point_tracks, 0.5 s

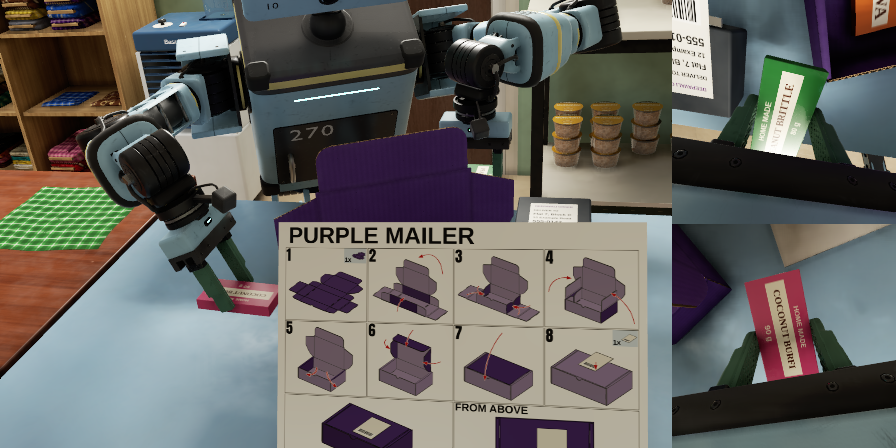R -143 92 1086, 47 83 31, -31 48 -82, 55. L 238 -68 1307, 11 88 47, -95 -5 31, 54. Base. Camera 695, -10 -88 -47
0: (188.5, 217.5, 1.049)
1: (244.3, 274.2, 1.117)
2: (221.8, 303.7, 1.055)
10: (474.6, 115.7, 1.250)
11: (454.1, 181.8, 1.318)
12: (498.4, 183.5, 1.295)
base: (0.000, 0.000, 0.000)

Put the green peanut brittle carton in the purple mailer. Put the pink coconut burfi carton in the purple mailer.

0: (178.0, 196.9, 1.101)
1: (229.7, 263.1, 1.141)
2: (193.9, 282.9, 1.101)
10: (419.0, 135.0, 1.189)
11: (402.6, 206.1, 1.247)
12: (443.3, 202.8, 1.242)
